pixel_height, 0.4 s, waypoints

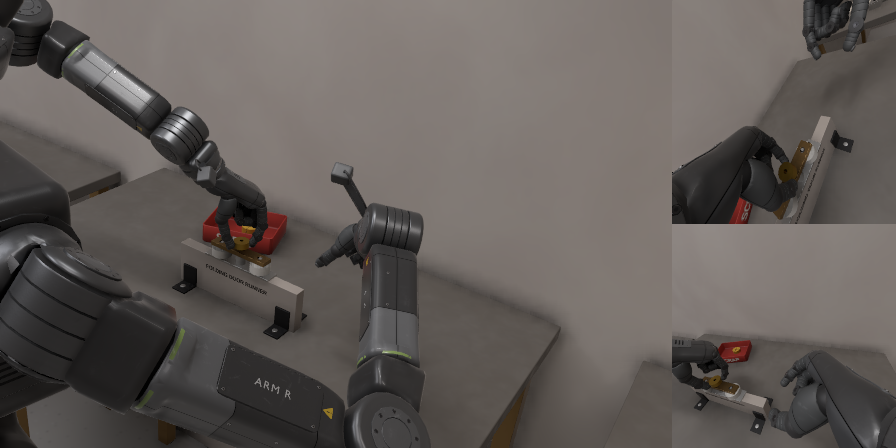R 53 597 1012, -57 74 36, 54 0 84, 21, tips 15 22 125, 15 72 126, 6 44 74, -10 40 66, -21 39 60. L -99 659 1137, -1 100 0, -93 -1 -38, 11, tips 16 -29 124, 17 -66 125, 6 -43 66, -10 -40 58, -21 -40 53. Base. Camera 787, 5 47 88, 100 -10 0

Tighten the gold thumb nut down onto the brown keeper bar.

R331254191500499500501t500500500i500500500m500500499r500500500l499500499 L241240128500431500504t499503500i500498500m500500501r500499500l501500501 B500500500
